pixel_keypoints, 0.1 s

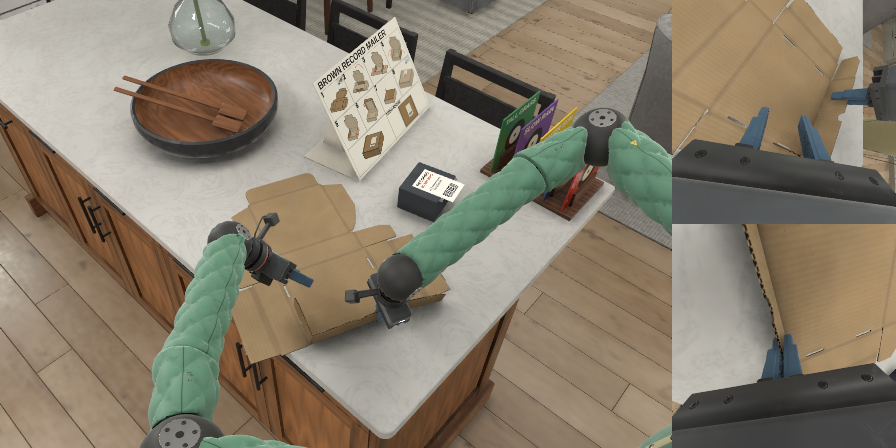R 99 198 1317, -11 46 88, -38 -84 39, 2. L -79 118 1318, 63 39 67, 61 28 -74, 42. Base. Camera 2049, 0 -68 -73

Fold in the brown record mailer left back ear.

R554603500545637501543627499 L403545505455570502438567502 B500500500
